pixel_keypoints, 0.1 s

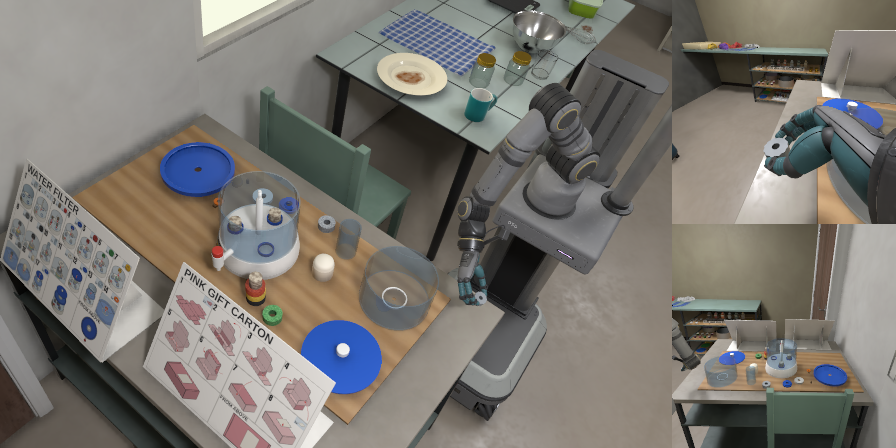R 353 181 1474, 41 88 25, -71 48 -52, 26, tips 13 19 104, 19 58 105, 5 58 105. Base. Camera 1317, 11 -65 -75

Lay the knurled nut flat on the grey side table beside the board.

R609565552637621528629630534t501513497i499493498m500494498 B500500500
